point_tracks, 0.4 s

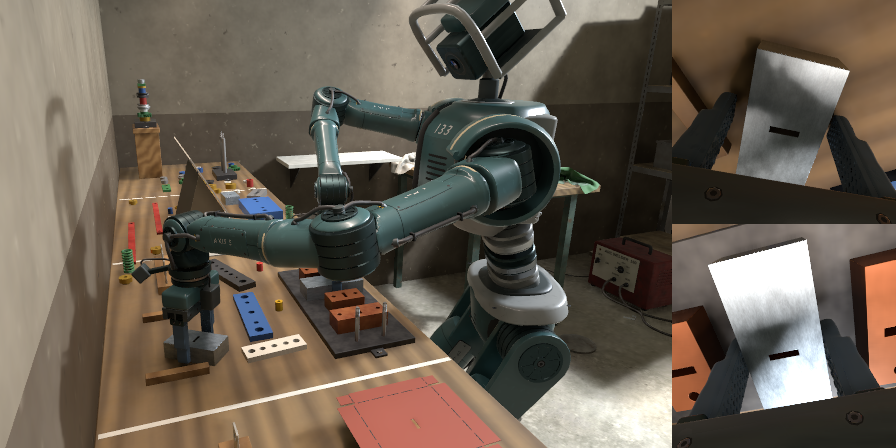R -10 128 1117, -1 95 30, -36 -28 89, 53. L -246 211 900, -1 95 30, 26 -29 92, 71. Base. Camera 1344, 1 -95 -30
0: (330.7, 229.5, 1.081)
1: (336.5, 288.3, 1.084)
2: (324.8, 275.6, 1.149)
10: (190.2, 279.9, 0.864)
11: (208.0, 330.1, 0.942)
12: (181.3, 356.2, 0.859)
base: (0.000, 0.000, 0.000)

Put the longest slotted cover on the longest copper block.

0: (330.6, 229.8, 1.082)
1: (337.8, 290.0, 1.078)
2: (323.5, 274.5, 1.157)
10: (190.1, 279.9, 0.864)
11: (202.6, 335.3, 0.924)
12: (187.4, 350.2, 0.876)
